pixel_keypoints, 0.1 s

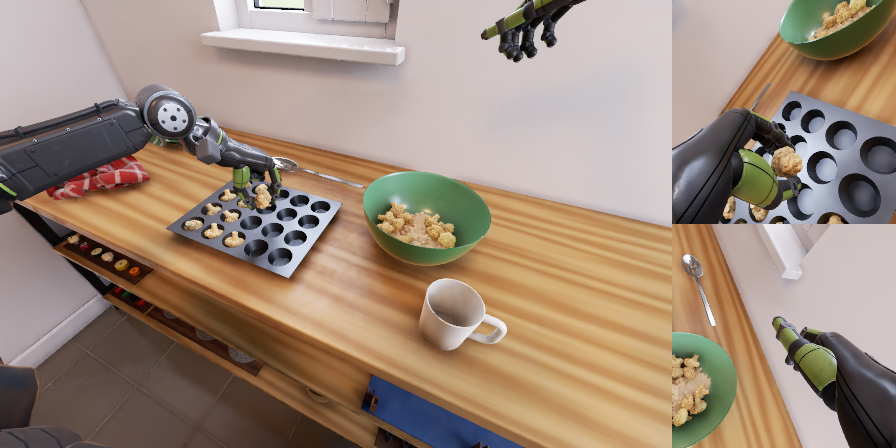R 287 -233 410, 0 75 67, -25 -64 72, 0, tips 64 96 80, 23 81 105, 5 84 111, -13 78 105, -32 69 91. L -152 -49 562, 0 75 67, -80 40 -45, 22, tips 15 -26 124, 24 -65 126, 6 -63 124, -10 -43 56, -22 -42 51. Base. Head 15 42. Camera 437, 0 -74 -67

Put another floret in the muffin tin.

R736119500t500499499i500500500m500500500r500500500l500500500 L399392538407473537419466527t501489498i499507498m500503499r500500500l500500500 B500500500 E499500
